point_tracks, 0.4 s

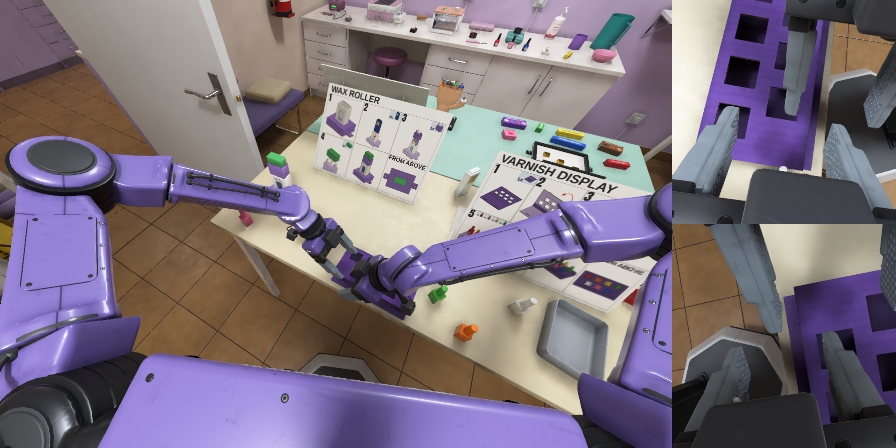R 39 152 600, -46 32 83, 50 -68 54, 60. L 23 100 620, 58 67 46, -49 74 -46, 70. Base. Head 7 55. Camera 1438, 0 -58 -82
0: (378.6, 275.9, 0.500)
1: (342.5, 295.3, 0.578)
2: (356.9, 269.9, 0.621)
10: (315.8, 231.1, 0.565)
11: (335.4, 274.9, 0.599)
12: (351.4, 247.4, 0.641)
base: (0.000, 0.000, 0.000)
head: (0.118, 0.955)

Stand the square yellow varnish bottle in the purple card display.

0: (379.1, 274.5, 0.494)
1: (342.6, 294.4, 0.571)
2: (357.1, 268.8, 0.615)
10: (314.0, 228.9, 0.562)
11: (333.7, 273.2, 0.596)
12: (350.0, 245.6, 0.638)
